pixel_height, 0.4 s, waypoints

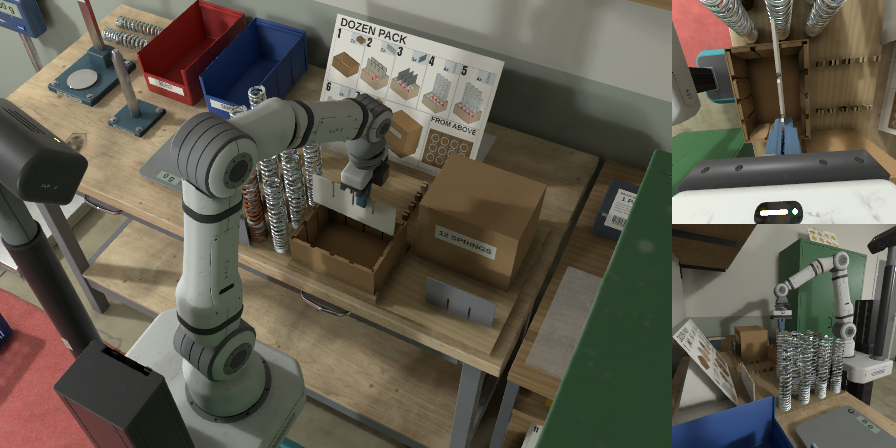R 2 1111 988, -6 100 3, 49 0 87, 2. Base. Camera 1300, -4 77 64, 100 5 0

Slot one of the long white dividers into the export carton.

R361201180500500500498
